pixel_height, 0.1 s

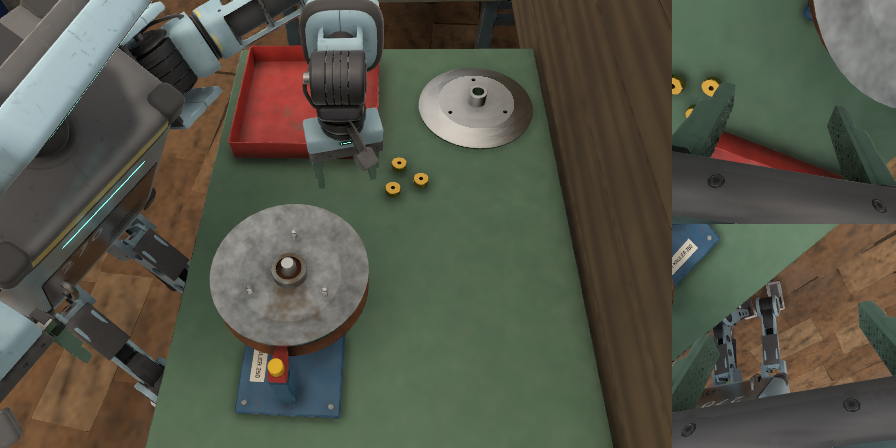R -329 527 144, 0 100 0, -49 0 -87, 110. L -23 692 549, 1 100 1, -99 1 -17, 74. Base. Camera 882, -5 84 55, 100 6 0

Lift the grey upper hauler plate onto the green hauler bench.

R034403355 L325200191499508501500
